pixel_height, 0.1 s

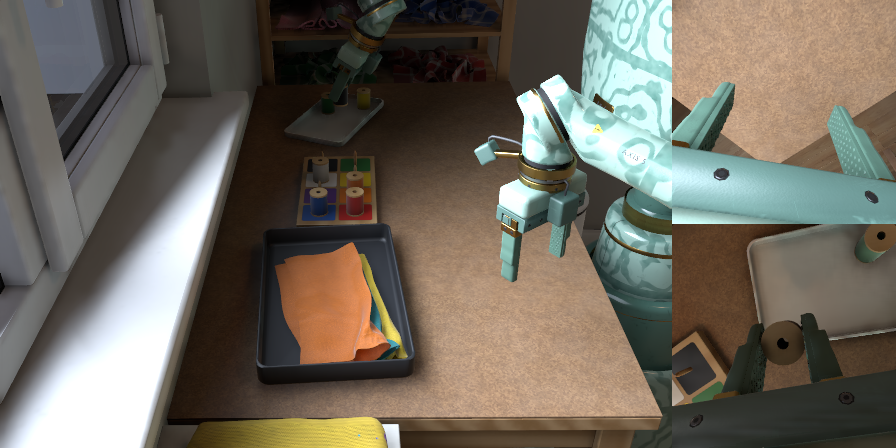R -11 606 1435, -41 90 17, 40 0 92, 29. L 248 588 811, 1 100 0, 82 0 57, 80. Base. Camera 715, -1 54 84, 100 3 0

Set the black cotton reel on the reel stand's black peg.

R334096109500491500495 L533258127 B500500500
